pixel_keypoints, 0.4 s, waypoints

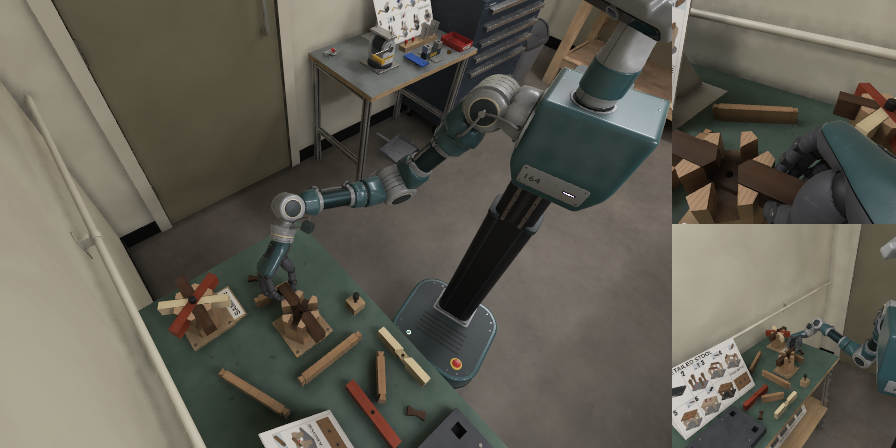R -130 177 946, 30 85 44, -73 50 -46, 23, tips 15 27 124, 21 65 125, 4 64 125, -12 63 122, -28 61 109. Camera 978, 3 -61 -79

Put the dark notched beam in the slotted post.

R432544500457592502442608498t500497500i500504500m500504500r500504500l500504500
